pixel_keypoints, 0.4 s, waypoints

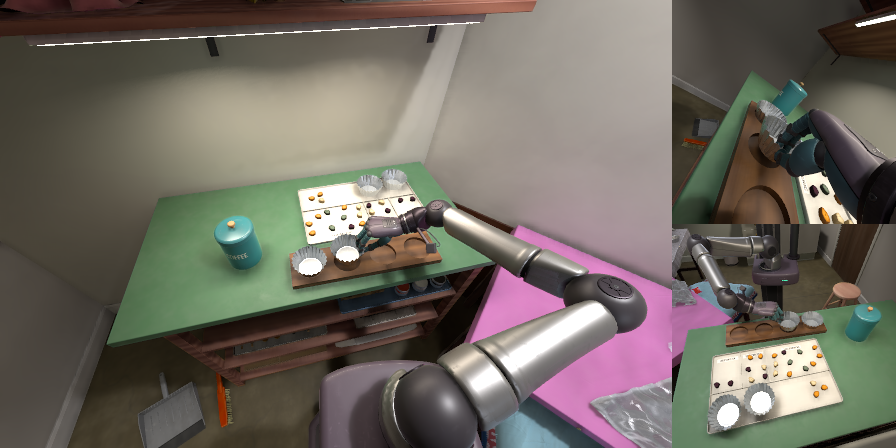R 83 75 767, -47 60 65, -88 -29 -37, 0, tips 15 39 124, 23 53 125, 7 52 125, -10 43 56, -22 41 51. Base. Camera 691, 0 -67 -74

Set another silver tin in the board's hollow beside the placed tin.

R548509524528544521522542521t502513495i500493497m499492496r500500500l501499500 B500500500
